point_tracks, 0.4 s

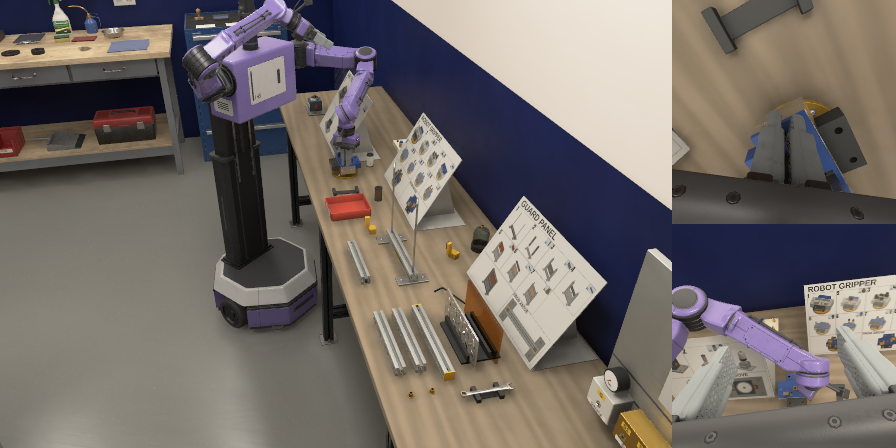R -40 -655 2077, 80 34 50, 28 52 -81, 94. L 42 -248 2322, 2 84 54, -88 -25 41, 8. Base. Camera 1138, -2 -84 -54
0: (296.0, 22.6, 2.017)
1: (319.7, 35.8, 2.123)
2: (328.1, 44.3, 2.031)
10: (345.4, 133.3, 2.257)
11: (342.4, 160.3, 2.328)
12: (348.7, 161.7, 2.316)
base: (0.000, 0.000, 0.000)

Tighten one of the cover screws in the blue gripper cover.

0: (296.2, 22.6, 2.017)
1: (319.9, 35.8, 2.123)
2: (328.3, 44.3, 2.031)
10: (344.0, 132.3, 2.266)
11: (344.4, 158.8, 2.339)
12: (344.0, 161.1, 2.322)
